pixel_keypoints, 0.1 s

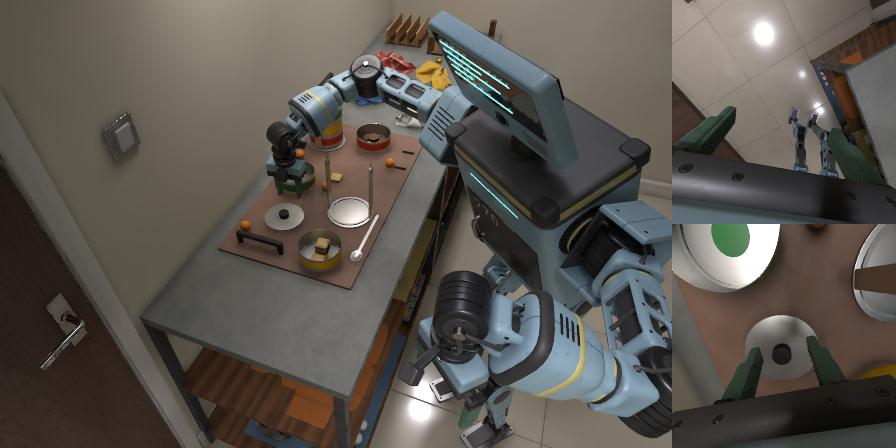R -147 -99 1539, 4 72 69, 95 19 -26, 53. L 169 255 764, 4 72 69, -40 -62 67, 110. Base. Camera 1077, -4 -72 -69

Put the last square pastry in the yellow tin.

R454394520447437519469443519 L616678500 B500500500
